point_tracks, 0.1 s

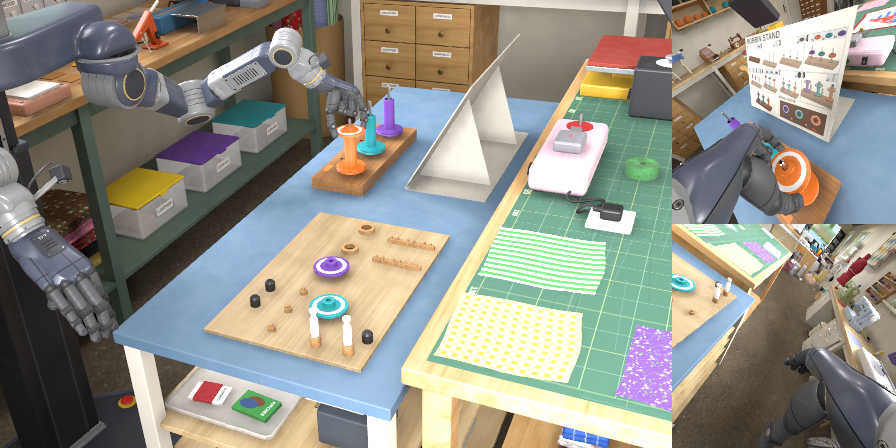R -370 130 1121, 5 87 48, 85 22 -48, 96, tips 15 -12 123, 21 106 124, 4 106 125, -13 107 122, -28 104 102. L 32 -221 1782, 20 94 28, -82 31 -48, 44, tips 14 -6 124, 15 -85 125, 6 -45 62, -10 -43 56, -22 -42 51. Base. Camera 808, -5 -87 -48
0: (61.4, 241.1, 1.063)
1: (52.6, 301.9, 1.149)
2: (108.0, 323.9, 1.093)
3: (0.015, -0.012, 0.123)
4: (0.021, 0.106, 0.124)
5: (0.004, 0.106, 0.125)
6: (-0.013, 0.107, 0.122)
7: (-0.028, 0.104, 0.102)
10: (338.6, 75.1, 1.749)
11: (337.4, 130.4, 1.767)
12: (359.9, 123.4, 1.798)
13: (0.014, -0.006, 0.124)
14: (0.015, -0.085, 0.125)
15: (0.006, -0.045, 0.062)
16: (-0.010, -0.043, 0.056)
17: (-0.022, -0.042, 0.051)
base: (0.000, 0.000, 0.000)

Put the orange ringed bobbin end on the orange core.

0: (61.3, 241.1, 1.063)
1: (52.5, 301.9, 1.149)
2: (107.9, 323.8, 1.093)
10: (338.8, 76.3, 1.751)
11: (340.1, 130.8, 1.772)
12: (357.6, 125.3, 1.796)
13: (0.014, -0.011, 0.124)
14: (0.015, -0.080, 0.125)
16: (-0.010, -0.043, 0.055)
17: (-0.021, -0.041, 0.051)
